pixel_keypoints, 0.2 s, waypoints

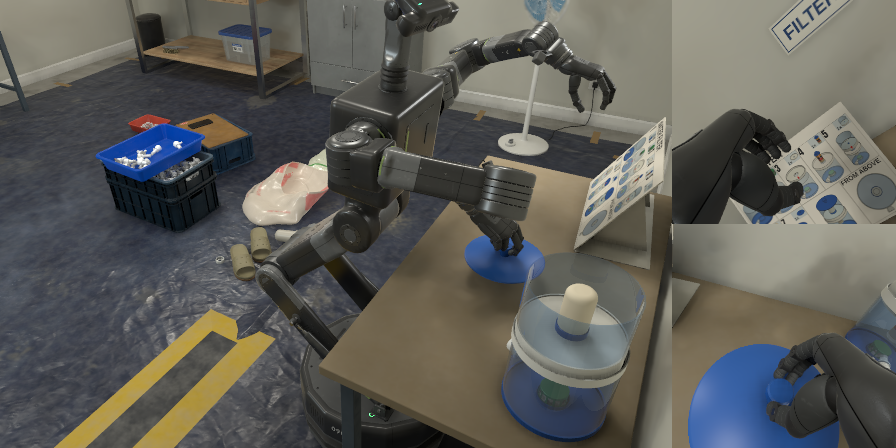R 431 55 1374, 31 67 67, 67 34 -65, 26, tips 15 26 124, 23 66 125, 5 67 125, -10 42 57, -22 41 51. L 673 -311 1422, 31 87 37, -79 2 61, 38, tips 15 -21 124, 21 -73 125, 4 -74 125, -12 -73 122, -28 -76 109. Base. Camera 940, -3 -83 -56

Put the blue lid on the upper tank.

R666475485665522482676529489t503532488i498483494m501484493r500501499l501499500 L746256500743325498763320501t500500500i500501500m500500500r500500500l500500500 B500500500
